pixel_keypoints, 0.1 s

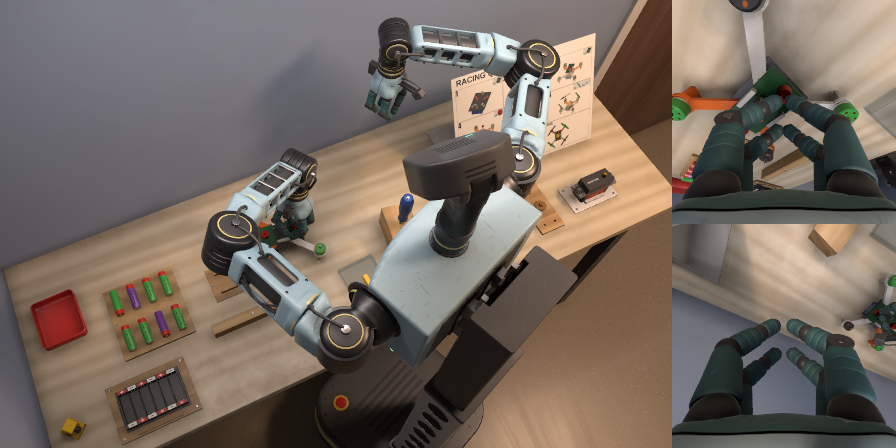R 114 -269 1526, -3 48 88, -61 69 -40, 5, tips 19 -11 131, 19 10 131, -19 10 131, -19 -11 131. L -106 10 1595, -10 61 79, 91 38 -17, 2, tips 19 9 131, 19 -9 131, -19 -7 130, -19 6 130. Base. Camera 1477, 3 -48 -88

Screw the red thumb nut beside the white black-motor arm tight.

R553275500551321501543334499t500500500i500500500m500500501r500500501 L459457499459506499453502498t500500499i500503499m500499500r500500500 B500500500
